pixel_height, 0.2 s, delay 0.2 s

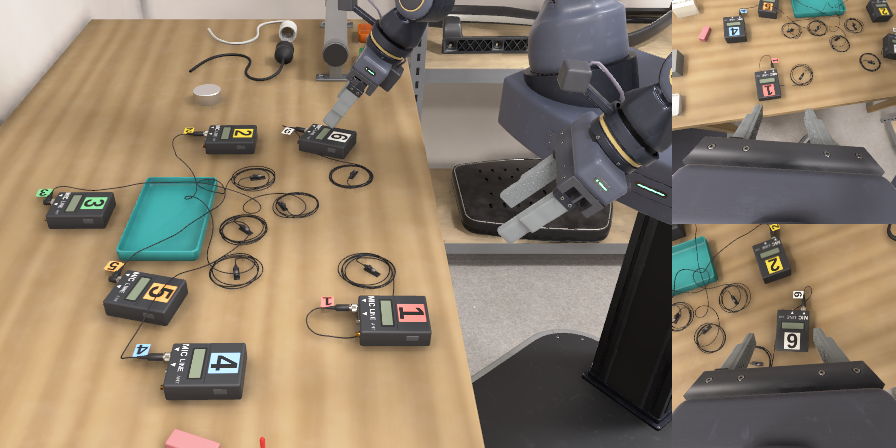R 4 499 1028, -55 83 13, 24 1 97, 84. L 191 429 625, -65 74 15, 23 0 97, 60. Camera 586, 0 58 81, 100 0 0

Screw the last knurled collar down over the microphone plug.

R323079141501468505500 L512211156
